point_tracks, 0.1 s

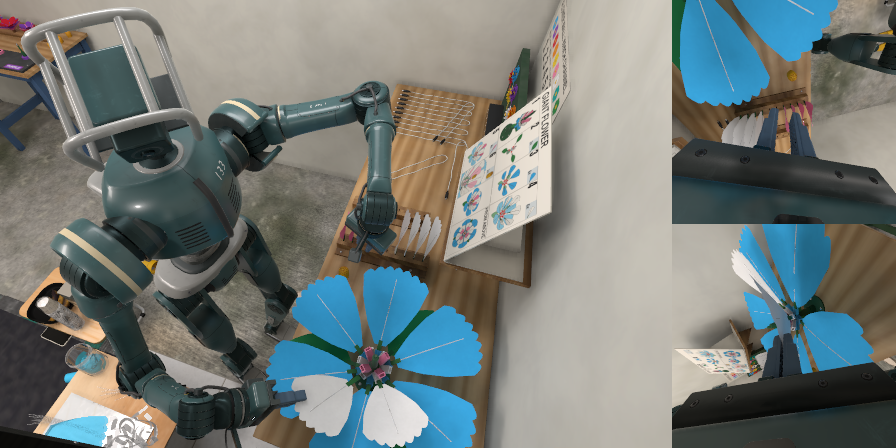R -77 360 778, 81 12 58, -50 66 56, 1. L 72 49 927, -6 38 92, -74 -63 22, 17. Base. Camera 1877, -3 -59 -81
0: (243.1, 405.6, 0.709)
1: (300.2, 394.0, 0.772)
2: (295.6, 398.2, 0.784)
10: (371.0, 224.6, 0.817)
11: (358.3, 237.9, 0.931)
12: (369.8, 247.6, 0.923)
base: (0.000, 0.000, 0.000)

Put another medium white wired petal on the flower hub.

0: (243.4, 406.2, 0.710)
1: (300.3, 394.8, 0.773)
2: (296.1, 398.6, 0.784)
